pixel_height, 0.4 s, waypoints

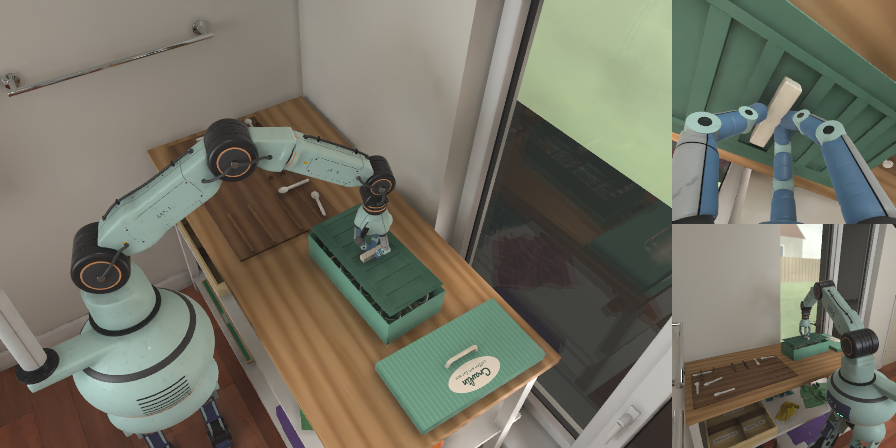R 88 1136 967, -1 100 0, -57 -1 82, 8, tips 0 -27 145, 5 1 146, -5 1 146. Base. Camera 1274, 0 73 68, 100 0 0

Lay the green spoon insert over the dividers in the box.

R371247132500500499518t500523489i469484473m531484473
